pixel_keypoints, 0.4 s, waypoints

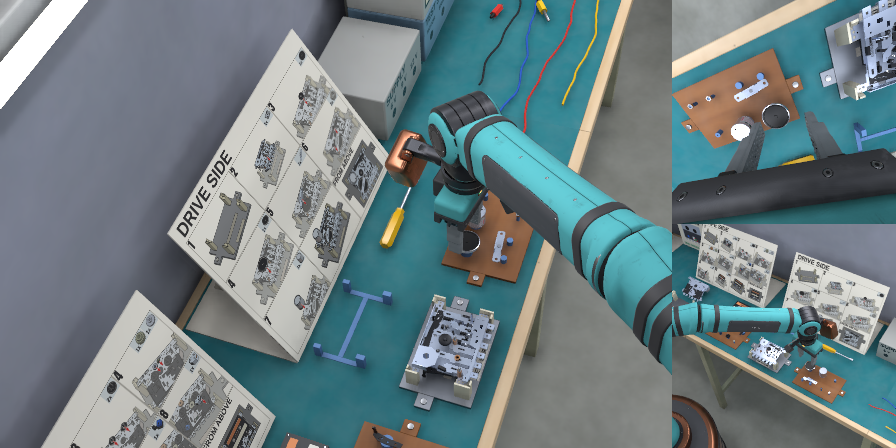R 196 10 1434, 10 61 78, -50 71 -49, 52. Camera 2014, -10 -61 -79

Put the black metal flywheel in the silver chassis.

R630433515639484514617533515
